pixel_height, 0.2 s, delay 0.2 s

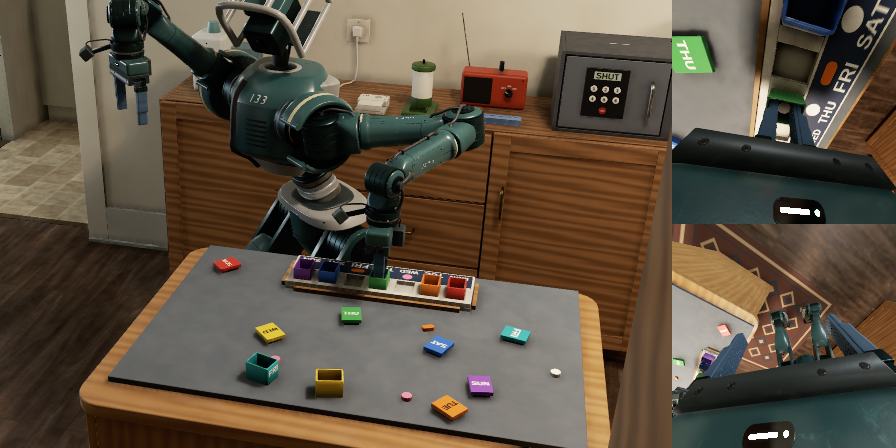R -425 609 1842, 0 100 0, -54 0 84, 110. L 111 858 1582, 1 100 0, 21 0 98, 17. Base. Camera 905, 1 43 90, 100 -3 0

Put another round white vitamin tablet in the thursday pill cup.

L379275046500500500504 B500500500
